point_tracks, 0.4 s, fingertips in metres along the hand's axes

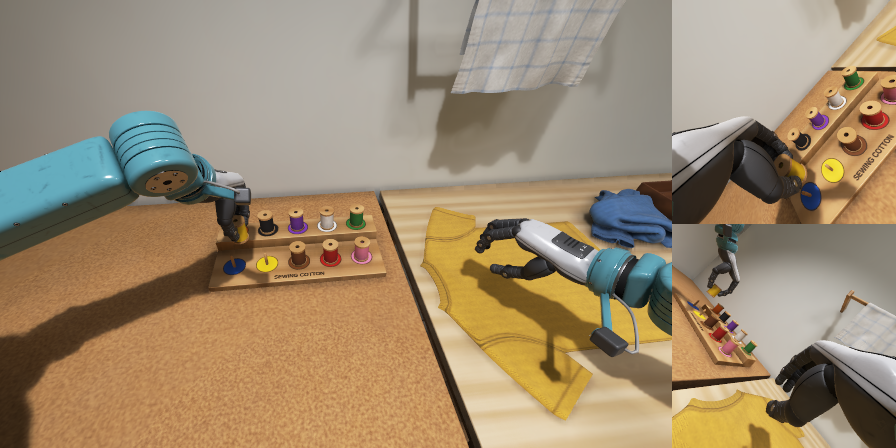R 260 56 496, -32 31 89, -46 -88 14, 24, tips 15 27 124, 21 66 125, 4 66 125. L -173 5 521, 0 75 66, -4 66 -75, 23, tips 15 -28 124, 21 -66 125, 4 -65 125. Base. Head 0 40. Camera 1259, 0 -76 -64
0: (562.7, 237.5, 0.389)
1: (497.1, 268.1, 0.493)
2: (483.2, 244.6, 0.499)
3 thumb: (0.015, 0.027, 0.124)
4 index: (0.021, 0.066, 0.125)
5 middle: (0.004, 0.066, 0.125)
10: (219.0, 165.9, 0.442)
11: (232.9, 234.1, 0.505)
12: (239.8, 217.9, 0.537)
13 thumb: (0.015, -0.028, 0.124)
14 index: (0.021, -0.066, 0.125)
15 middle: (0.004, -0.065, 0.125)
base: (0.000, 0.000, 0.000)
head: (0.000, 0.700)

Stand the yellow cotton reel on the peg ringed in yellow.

0: (562.8, 237.4, 0.388)
1: (497.1, 268.1, 0.493)
2: (483.2, 244.5, 0.499)
4 index: (0.021, 0.067, 0.125)
10: (246.9, 176.8, 0.461)
11: (257.8, 238.1, 0.530)
12: (261.9, 227.4, 0.551)
13 thumb: (0.017, -0.039, 0.121)
14 index: (0.021, -0.056, 0.123)
15 middle: (0.004, -0.062, 0.124)
